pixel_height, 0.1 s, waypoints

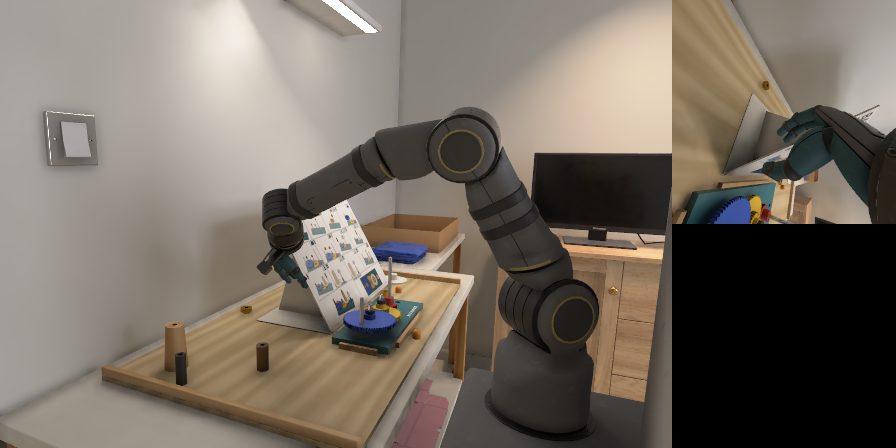R -78 252 874, 44 83 35, -58 -3 81, 40, tips 13 13 104, 20 67 105, 5 66 105. Base. Camera 391, 0 15 99, 100 -1 0

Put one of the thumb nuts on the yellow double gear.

R283281126497490504498t500500500i500499500m500500500 B500500500
